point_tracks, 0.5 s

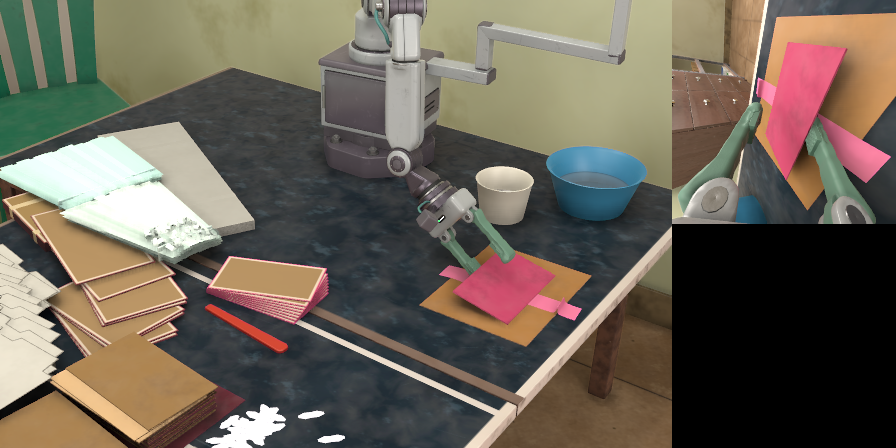R 249 63 1484, 63 77 -11, -50 51 70, 53. Camera 1333, -1 -87 -49
0: (442.0, 204.8, 1.497)
1: (504.6, 250.8, 1.458)
2: (476.5, 272.8, 1.509)

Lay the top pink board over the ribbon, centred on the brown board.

0: (462.8, 193.4, 1.463)
1: (528.3, 248.9, 1.429)
2: (470.9, 269.4, 1.514)
